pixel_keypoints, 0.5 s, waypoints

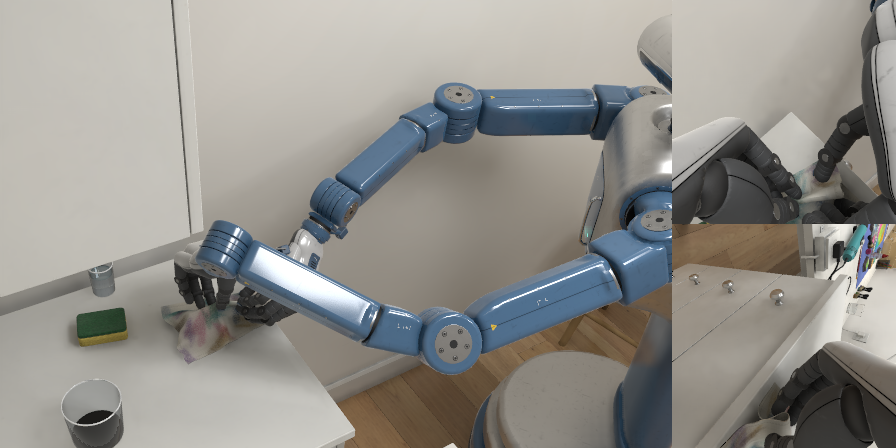R -178 164 1651, -87 40 29, 22 84 -49, 21, tips 21 44 177, 30 86 178, 6 86 178, -18 89 172, -40 88 156. L -239 155 1631, -6 77 63, 40 60 -69, 0, tips 21 -57 177, 33 -73 179, 6 -71 177, -18 -70 173, -39 -73 156. Camera 1206, 5 -78 -62

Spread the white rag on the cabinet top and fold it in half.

R463584500413609497415623503t500508500i500489500m500488500r500491500l501489499 Lt504468486i495521492m501507497r500499500l500500500
